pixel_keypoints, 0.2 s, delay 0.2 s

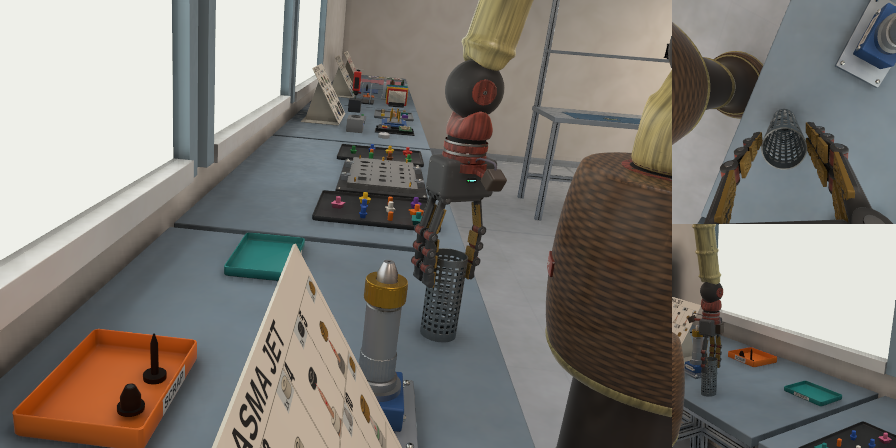R 175 70 933, -8 94 32, -92 6 -40, 70. Camera 460, 8 -95 -31

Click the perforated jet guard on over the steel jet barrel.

R620457500622563492596568509
